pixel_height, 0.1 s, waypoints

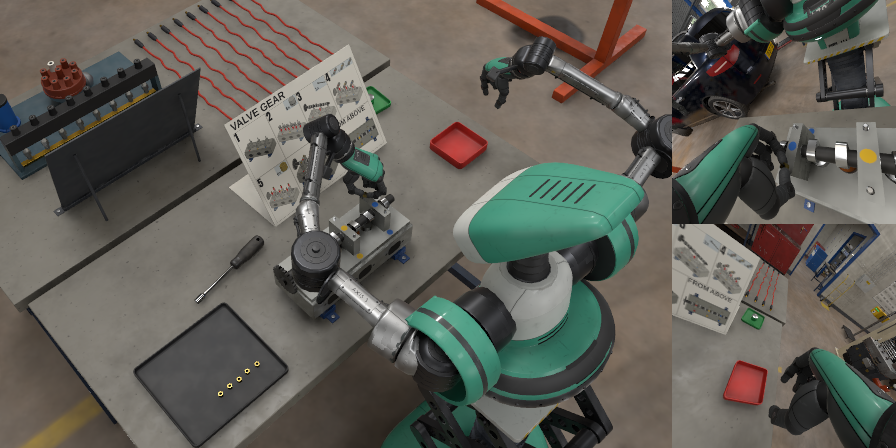R 364 1153 1266, 0 100 -1, -43 1 90, 22, tips 15 21 124, 16 72 125, 6 44 74, -10 40 66, -21 39 60. L 48 1250 1034, -2 100 -1, -99 -2 12, 0, tips 17 -35 106, 20 -55 108, 6 -44 67, -10 -40 59, -21 -40 54. Base. Camera 1404, -1 80 61, 100 2 0

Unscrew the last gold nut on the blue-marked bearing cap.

R491096252500500500500t500500500i500500500m500500500r500500500l500500500 L363195156501396499500t501494497i500508496m500500497r500499498l500499498 B500501500
